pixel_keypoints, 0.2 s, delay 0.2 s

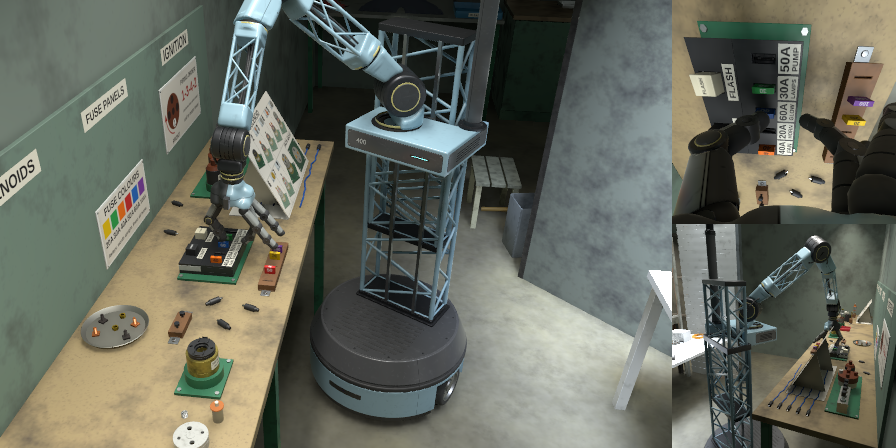R -282 34 1730, -6 85 52, 99 12 -8, 40, tips 0 -32 174, 30 125 157, 0 31 178, -30 119 162. Camera 1003, 2 -86 -52

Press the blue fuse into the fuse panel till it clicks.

R396456497387512498411515497t500497504i500500500m500500500r500506494
